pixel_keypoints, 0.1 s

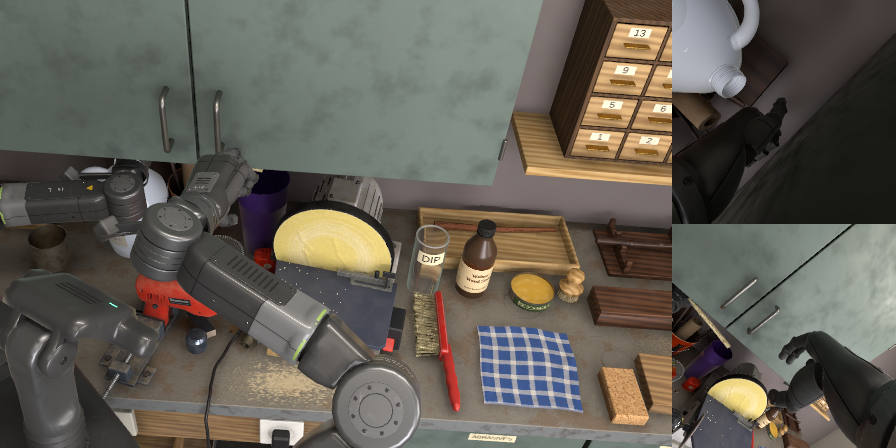R -149 -41 1030, 28 21 94, 8 -98 20, 50, tips 15 14 124, 24 79 125, 6 79 125, -10 41 66, -21 39 60. L -389 -233 1373, 11 -99 11, 23 -8 -97, 0, tips 54 -100 78, 23 -46 56, 5 -45 53, -12 -42 49, -29 -44 56. Camera 1119, 7 -74 -67

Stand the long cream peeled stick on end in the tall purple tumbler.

R359423500395494500400420501t500500500i500500500m500499500r500500500l500500500 L292410501302318500302322500t500500500i500499499m500498499r499499498l500500500
